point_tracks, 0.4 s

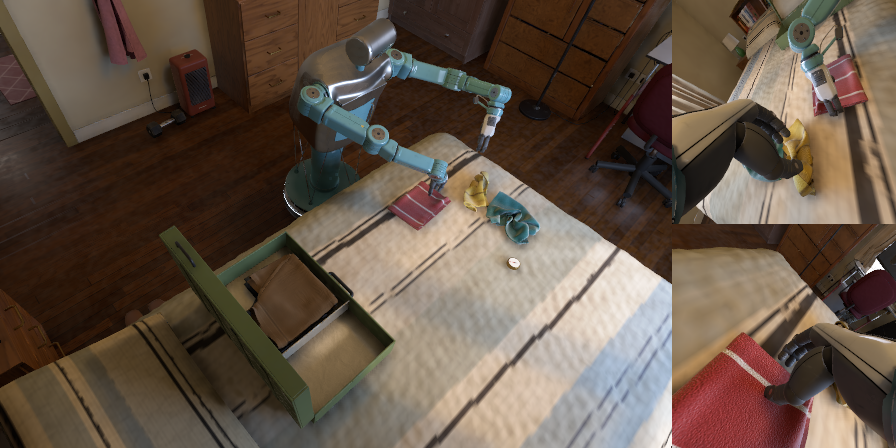R 445 -152 1920, -14 65 75, 68 -49 55, 44, tips 15 17 124, 21 76 125, 4 76 126. L 628 -346 1851, -8 61 79, 23 -76 61, 40, tips 15 -20 124, 21 -74 125, 4 -74 125. Base. Camera 1409, 7 -61 -79
0: (441.6, 169.7, 1.830)
1: (429.1, 192.6, 1.902)
2: (437.0, 186.3, 1.938)
3: (0.015, 0.017, 0.124)
4: (0.021, 0.076, 0.125)
5: (0.004, 0.076, 0.126)
10: (488.6, 122.1, 1.757)
11: (478.6, 139.7, 1.869)
12: (478.3, 148.4, 1.833)
13: (0.015, -0.020, 0.124)
14: (0.021, -0.074, 0.125)
15: (0.004, -0.074, 0.125)
base: (0.000, 0.000, 0.000)

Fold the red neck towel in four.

0: (441.4, 170.4, 1.833)
1: (428.9, 193.2, 1.905)
2: (436.7, 187.0, 1.940)
10: (488.6, 122.0, 1.757)
11: (478.6, 139.7, 1.869)
12: (478.4, 148.4, 1.833)
